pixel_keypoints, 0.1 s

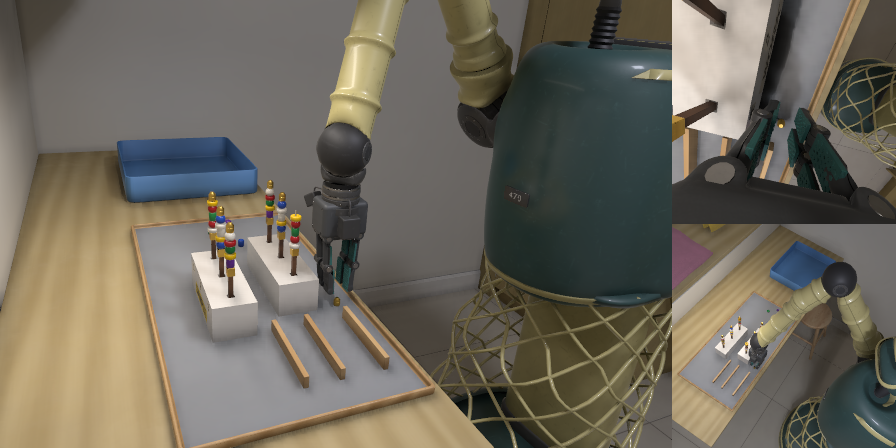R -1 94 946, -6 92 38, 91 -10 39, 23. Camera 499, 6 -92 -38

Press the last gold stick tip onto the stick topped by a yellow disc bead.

R502495506485593505510587507
